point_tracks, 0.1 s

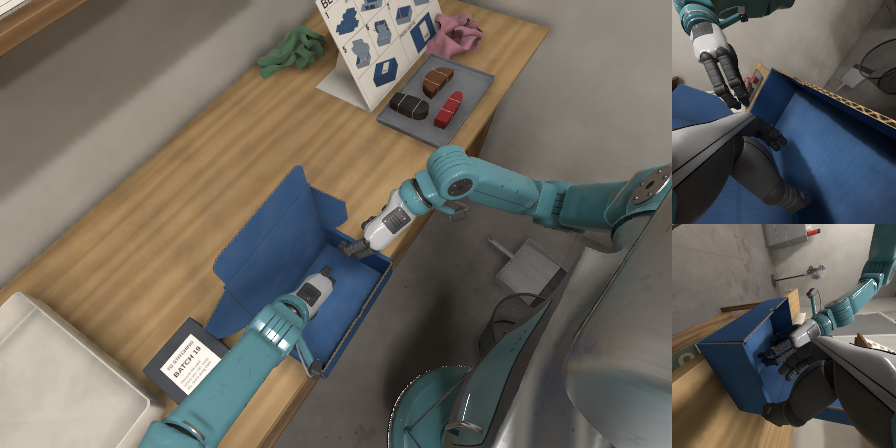R 42 25 760, -49 13 86, -58 69 -43, 47, tips 15 16 124, 21 78 125, 4 78 125. L -49 153 782, -14 31 94, -57 75 -34, 73, tips 15 -3 124, 21 -91 125, 4 -91 125. Base. Camera 1628, -8 -49 -87
0: (394.9, 228.4, 0.657)
1: (366.1, 224.0, 0.775)
2: (346.9, 248.1, 0.746)
3: (0.015, 0.016, 0.124)
4: (0.021, 0.078, 0.125)
5: (0.004, 0.078, 0.125)
10: (316.5, 290.3, 0.669)
11: (296.7, 318.7, 0.766)
12: (324.2, 280.9, 0.798)
13: (0.015, -0.003, 0.124)
14: (0.021, -0.091, 0.125)
15: (0.004, -0.091, 0.125)
base: (0.000, 0.000, 0.000)

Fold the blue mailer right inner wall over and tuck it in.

0: (405.4, 217.5, 0.638)
1: (378.7, 220.0, 0.759)
2: (357.7, 242.5, 0.729)
3: (0.015, 0.015, 0.124)
4: (0.021, 0.077, 0.125)
10: (320.0, 287.0, 0.677)
11: (293.5, 309.2, 0.776)
12: (322.1, 273.2, 0.806)
14: (0.021, -0.090, 0.125)
